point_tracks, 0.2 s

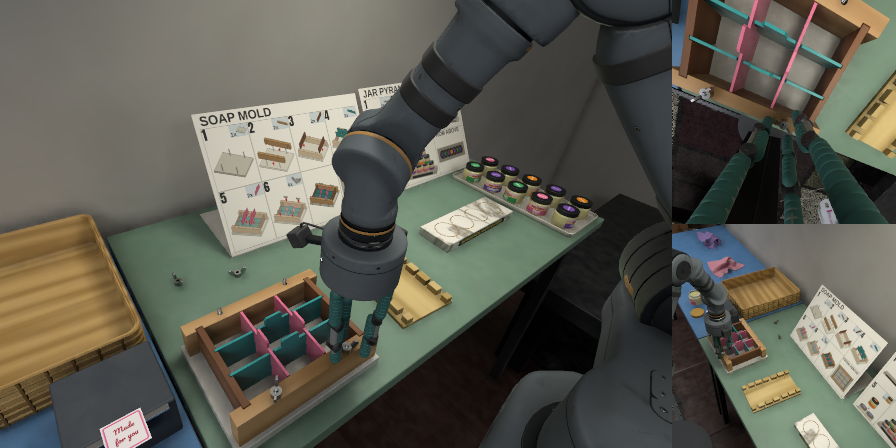R 17 174 552, -8 82 57, -26 -57 78, 35. Base. Camera 539, 8 -82 -57
0: (356.3, 282.5, 0.484)
1: (352.6, 358.7, 0.530)
2: (341.7, 327.7, 0.573)
base: (0.000, 0.000, 0.000)

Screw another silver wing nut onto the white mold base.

0: (357.2, 274.2, 0.476)
1: (353.6, 352.2, 0.522)
2: (342.1, 321.3, 0.566)
